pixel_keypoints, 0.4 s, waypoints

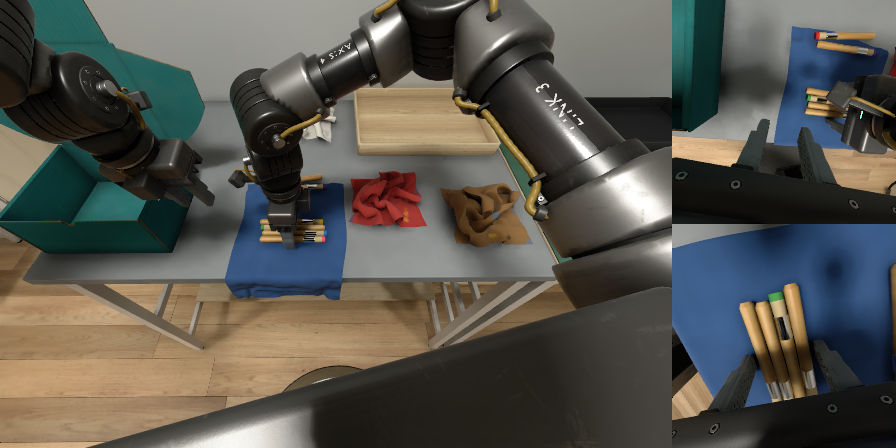R -95 10 600, 0 57 82, 0 -82 57, 68. L -235 -43 468, 15 39 91, 99 -3 -15, 34. Base. Head -14 55. Camera 514, 0 -57 -82

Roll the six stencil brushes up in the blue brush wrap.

R445428461452516465455464468
